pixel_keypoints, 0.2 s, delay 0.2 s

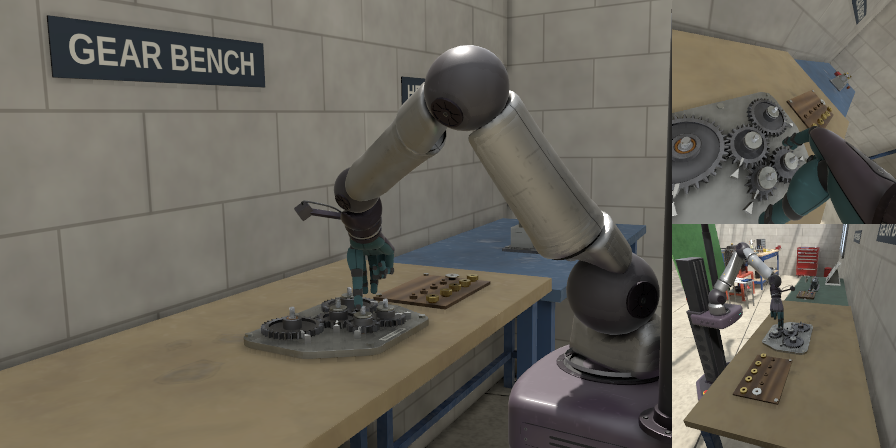R 52 131 1251, 3 99 14, 22 -15 96, 96, tips 15 -9 124, 23 101 126, 6 105 126, -10 40 66, -21 40 59. Base. Camera 1241, -3 -99 -14

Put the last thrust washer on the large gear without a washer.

R544494556543591571548577540t500522501i501485500m500479500r500500499l500500500 B500500500
